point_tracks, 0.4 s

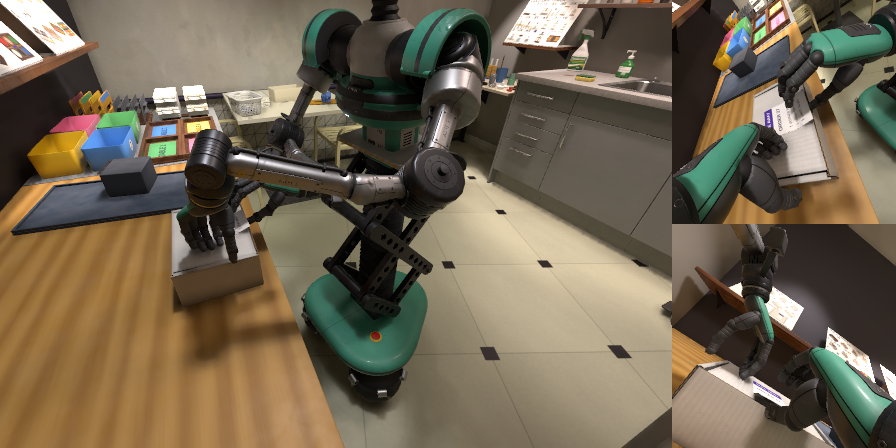R -203 -24 676, -73 69 -4, -49 -56 -67, 34, tips 15 21 125, 21 69 125, 4 70 125, -13 70 121, -28 72 109. L -211 46 590, 8 88 47, 66 30 -68, 59, tips 14 -11 124, 21 -84 125, 4 -84 125, -12 -84 121, -27 -86 109. Base. Camera 1291, 0 -82 -57
0: (281.7, 174.0, 0.680)
1: (249.5, 218.7, 0.694)
2: (232.3, 204.3, 0.658)
3: (0.015, 0.021, 0.125)
4: (0.021, 0.069, 0.125)
5: (0.004, 0.070, 0.125)
6: (-0.013, 0.070, 0.121)
7: (-0.028, 0.072, 0.109)
10: (205.6, 188.5, 0.534)
11: (232.5, 255.2, 0.564)
12: (215.0, 240.3, 0.617)
13: (0.014, -0.011, 0.124)
14: (0.021, -0.084, 0.125)
15: (0.004, -0.084, 0.125)
16: (-0.012, -0.084, 0.121)
17: (-0.027, -0.086, 0.109)
base: (0.000, 0.000, 0.000)

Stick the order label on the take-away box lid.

0: (277.9, 174.0, 0.680)
1: (243.3, 216.7, 0.688)
2: (230.7, 206.2, 0.662)
3: (0.015, 0.026, 0.124)
7: (-0.028, 0.073, 0.109)
10: (205.8, 190.0, 0.536)
11: (233.1, 256.3, 0.565)
12: (215.8, 241.6, 0.619)
13: (0.015, -0.010, 0.124)
14: (0.021, -0.083, 0.125)
15: (0.004, -0.085, 0.125)
17: (-0.028, -0.086, 0.110)
